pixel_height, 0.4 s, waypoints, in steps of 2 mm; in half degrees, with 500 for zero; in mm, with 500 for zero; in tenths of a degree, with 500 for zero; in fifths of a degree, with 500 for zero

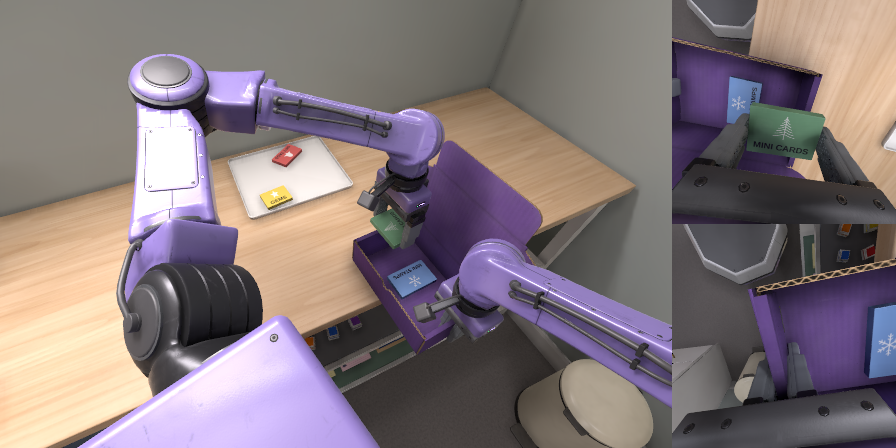R 215 592 234, 0 100 0, -47 0 88, 13. L 114 496 407, -1 100 1, -50 -1 86, 79. Base. Head 53 50. Camera 1476, 0 77 64, 100 0 0

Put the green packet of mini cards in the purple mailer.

R450329442500500500487 L414269454499504499495 B500500500
